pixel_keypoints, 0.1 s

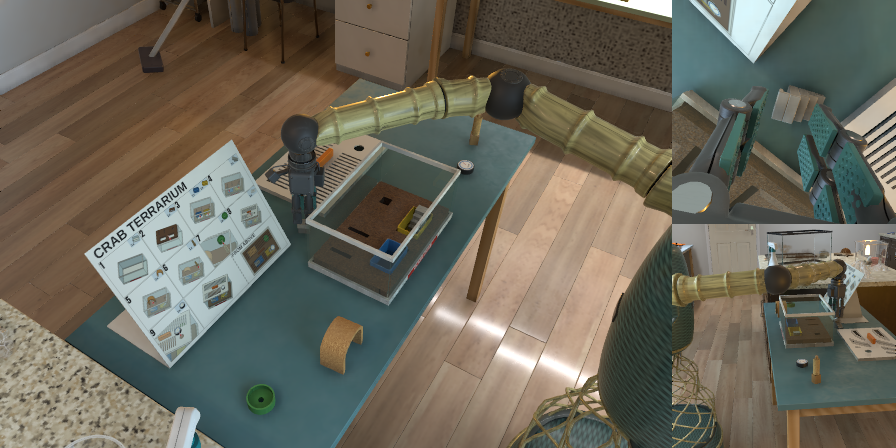R -76 -32 1477, 0 71 71, 9 -70 70, 39. Base. Camera 1102, 0 -71 -71

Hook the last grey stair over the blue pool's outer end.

R466432509467499509470474508 B500500500
